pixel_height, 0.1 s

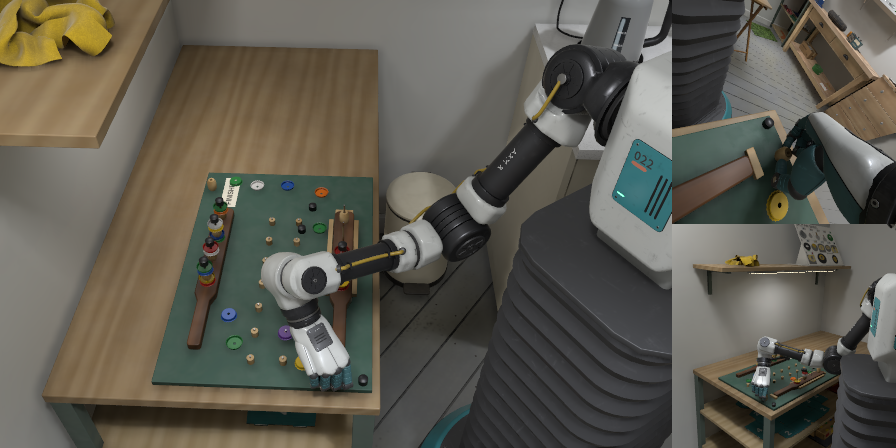R -7 1026 629, 0 100 0, 58 0 -81, 9, tips 17 29 107, 18 62 108, 6 44 74, -10 40 66, -21 39 59. Base. Camera 1048, 0 71 70, 100 0 0

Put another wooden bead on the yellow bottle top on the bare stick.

R330376021500500500495t501504498i501496498m500500497r500500497l501500497
